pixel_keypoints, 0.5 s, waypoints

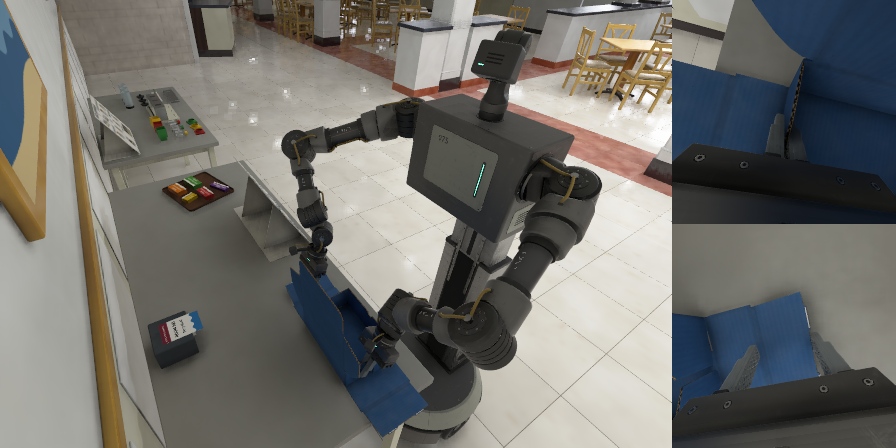R -106 213 1267, -29 87 39, -52 -49 70, 72. L 77 422 1015, -44 84 32, -54 -53 66, 3. Base. Camera 1764, 3 -79 -62

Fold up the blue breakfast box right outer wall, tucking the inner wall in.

R484544457481599461469578457 L545676506521715506528728501 B500500500
